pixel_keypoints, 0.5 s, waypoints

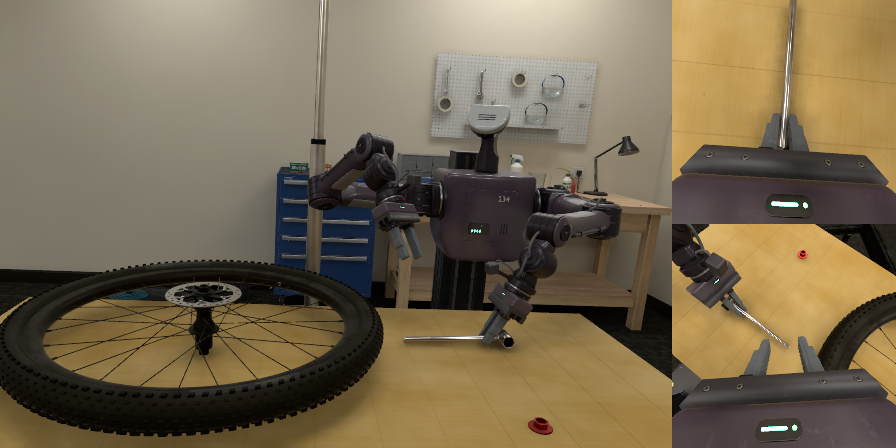R 170 67 1182, 30 89 -33, -70 -3 -71, 40. L 345 260 1193, -51 85 14, -6 -20 98, 12. Camera 491, 5 -98 -20

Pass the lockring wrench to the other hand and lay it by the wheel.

R567471503591540522585541512 L681563503651628494653631503
